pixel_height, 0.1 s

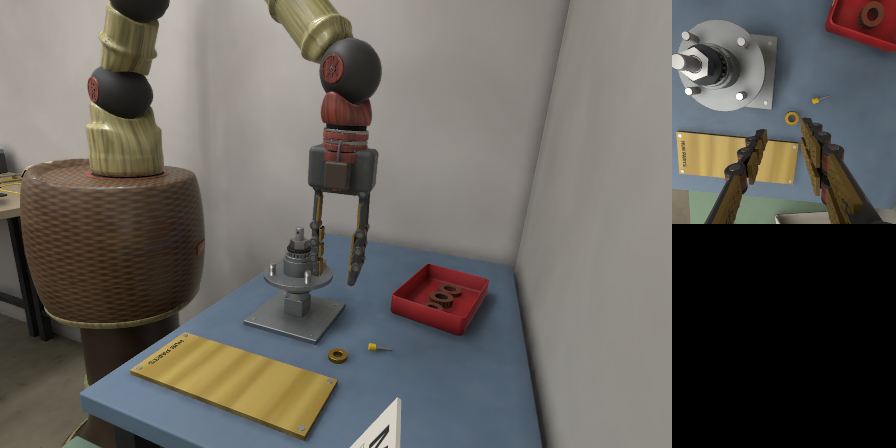R 13 224 540, -1 100 1, 97 1 -23, 43. Base. Camera 378, 2 28 96, 100 -6 0

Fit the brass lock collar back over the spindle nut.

R338298103499482499500 B500500500
